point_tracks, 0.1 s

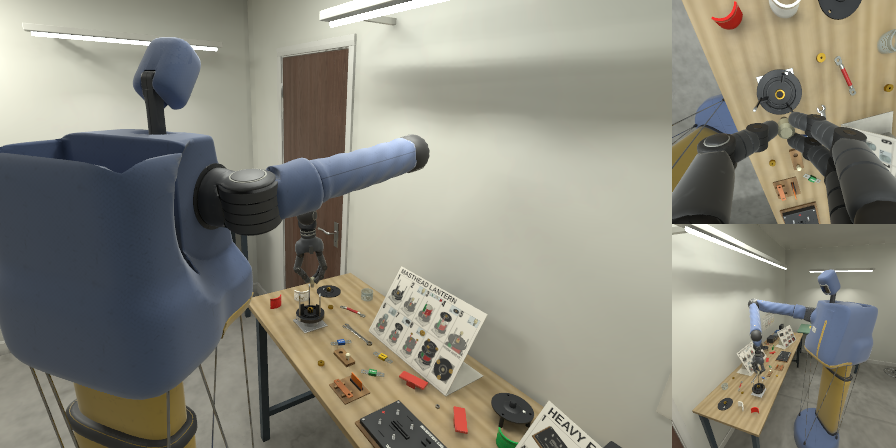R -98 215 1549, 5 95 31, 97 -13 22, 11, tips 0 -18 177, 15 15 178, -15 16 178. Base. Camera 1780, 3 -95 -32
0: (308.5, 248.9, 1.512)
1: (306.9, 277.1, 1.546)
2: (314.4, 275.9, 1.553)
3: (0.000, -0.018, 0.177)
4: (0.015, 0.015, 0.178)
5: (-0.015, 0.016, 0.178)
base: (0.000, 0.000, 0.000)

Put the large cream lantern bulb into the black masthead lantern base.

0: (307.2, 248.9, 1.522)
1: (307.0, 276.6, 1.559)
2: (311.8, 275.8, 1.563)
3: (0.000, -0.008, 0.173)
4: (0.015, 0.008, 0.175)
5: (-0.015, 0.008, 0.176)
